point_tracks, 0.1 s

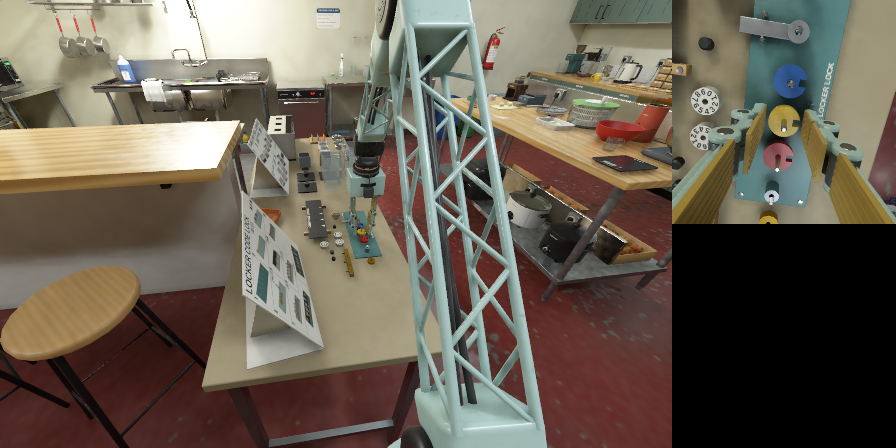R 100 15 1065, 0 81 59, 99 -9 13, 43. Base. Head -31 36. Camera 680, 0 -81 -59
0: (362.7, 200.5, 0.994)
1: (352.9, 227.7, 1.061)
2: (368.7, 226.2, 1.069)
base: (0.000, 0.000, 0.000)
head: (-0.538, 0.628)

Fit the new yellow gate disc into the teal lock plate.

0: (362.7, 200.5, 0.994)
1: (352.2, 227.7, 1.061)
2: (369.3, 226.0, 1.070)
